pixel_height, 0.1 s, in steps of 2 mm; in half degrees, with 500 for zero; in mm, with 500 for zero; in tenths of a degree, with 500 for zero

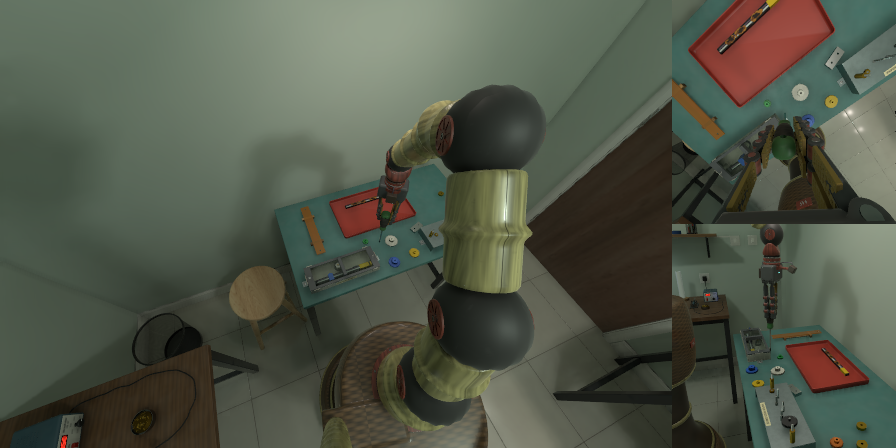R 185 765 542, 0 100 -3, 97 -1 -24, 31. Base. Camera 1745, 0 83 55, 100 0 0

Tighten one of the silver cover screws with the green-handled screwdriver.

R384217492500500500471 B500500500
